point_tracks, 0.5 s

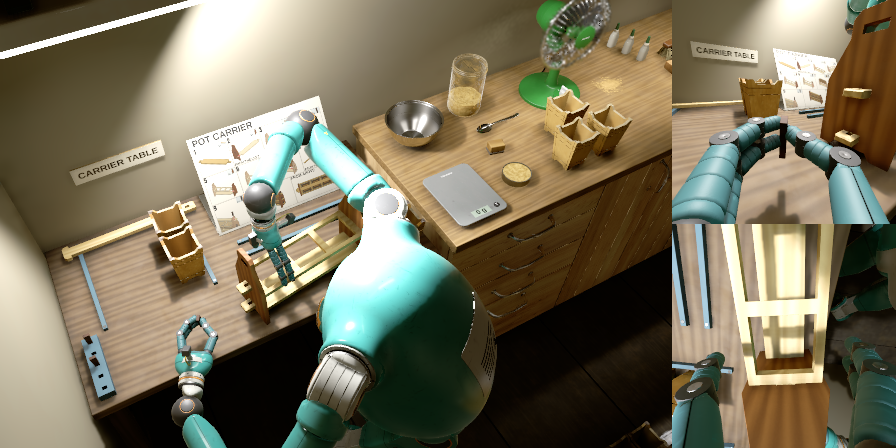R -167 95 1631, 4 66 75, 62 57 -54, 126, tips 0 -76 145, 12 74 147, -12 74 147. L -349 252 1607, -3 -78 63, 100 -3 1, 1, tips 0 9 144, 12 -10 146, -12 -9 146. Base. Camera 1443, -2 -66 -75
0: (264.5, 229.7, 1.541)
1: (254.7, 243.2, 1.670)
2: (286.6, 277.5, 1.592)
3: (0.000, -0.076, 0.145)
4: (0.012, 0.074, 0.147)
5: (-0.012, 0.074, 0.147)
10: (192.4, 365.4, 1.532)
11: (202.1, 322.0, 1.607)
12: (193.7, 322.3, 1.607)
13: (0.000, 0.009, 0.144)
14: (0.012, -0.010, 0.146)
15: (-0.012, -0.009, 0.146)
base: (0.000, 0.000, 0.000)

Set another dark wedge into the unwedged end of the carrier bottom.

0: (264.4, 229.8, 1.541)
1: (254.6, 243.3, 1.670)
2: (286.6, 277.6, 1.592)
3: (0.000, -0.076, 0.146)
5: (-0.012, 0.073, 0.147)
10: (184.2, 347.8, 1.541)
11: (217.1, 313.5, 1.607)
12: (210.9, 310.5, 1.614)
13: (0.000, -0.019, 0.128)
14: (0.012, 0.012, 0.135)
15: (-0.012, 0.014, 0.133)
